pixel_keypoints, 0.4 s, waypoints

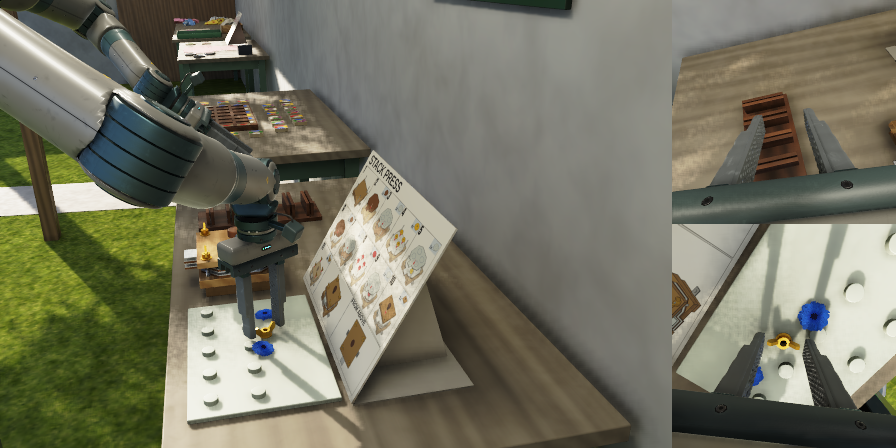R -124 172 1094, 2 93 37, -75 26 -61, 49. L -218 -169 1536, 78 54 32, 12 38 -92, 50. Base. Camera 596, -2 -93 -37

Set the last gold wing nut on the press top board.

R423553500441639496415656504 L368351500410401500410389500 B500500500
